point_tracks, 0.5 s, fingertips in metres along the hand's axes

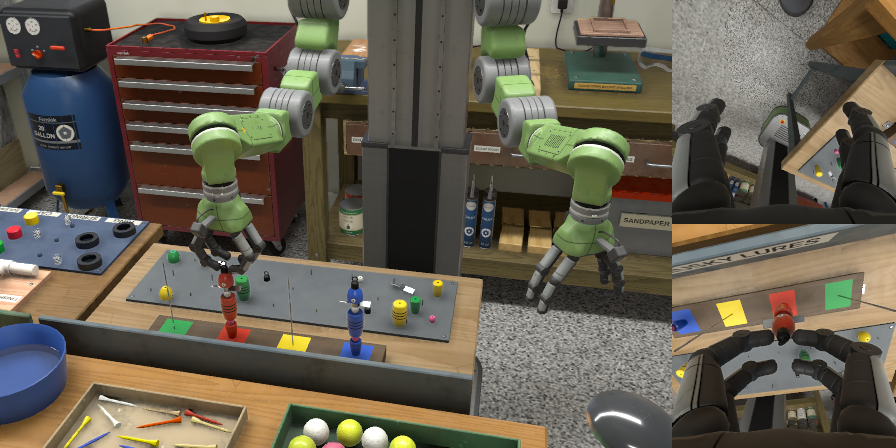R -194 79 1285, 2 87 50, -93 -17 33, 17, tips 19 -17 130, 18 16 130, -18 16 131, -18 -16 130. L 410 116 1203, 3 87 50, -95 18 -26, 126, tips 18 74 147, 18 -74 147, -18 -74 147, -18 74 147. Base. Camera 871, -2 -87 -50
0: (222.2, 208.8, 1.225)
1: (238.0, 268.0, 1.279)
2: (220.2, 264.3, 1.291)
3 thumb: (0.019, -0.017, 0.130)
4 index: (0.018, 0.016, 0.130)
5 middle: (-0.018, 0.016, 0.131)
6 ring: (-0.018, -0.016, 0.130)
10: (584.4, 230.6, 1.143)
11: (536.7, 299.7, 1.184)
12: (610.2, 282.2, 1.221)
13 thumb: (0.018, 0.074, 0.147)
14 index: (0.018, -0.074, 0.147)
15 middle: (-0.018, -0.074, 0.147)
16 ring: (-0.018, 0.074, 0.147)
base: (0.000, 0.000, 0.000)

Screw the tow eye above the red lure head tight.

0: (222.1, 208.8, 1.225)
1: (236.5, 267.8, 1.280)
2: (221.3, 264.6, 1.290)
3 thumb: (0.019, -0.014, 0.131)
4 index: (0.018, 0.014, 0.131)
5 middle: (-0.018, 0.006, 0.131)
6 ring: (-0.018, -0.006, 0.130)
10: (584.4, 230.5, 1.143)
11: (536.7, 299.6, 1.184)
12: (610.2, 282.1, 1.221)
